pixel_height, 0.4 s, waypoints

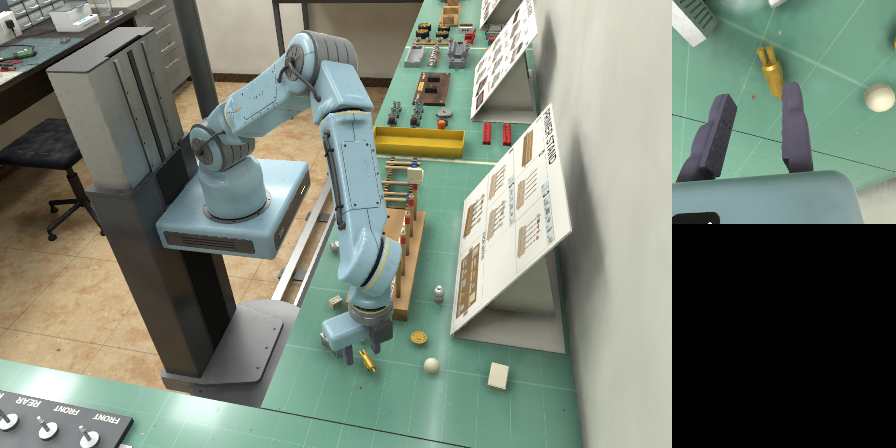R 12 695 555, 0 100 0, 91 0 42, 39. Base. Camera 743, -4 61 79, 100 7 0

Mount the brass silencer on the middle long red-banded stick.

R372348045499500500500 B500501500
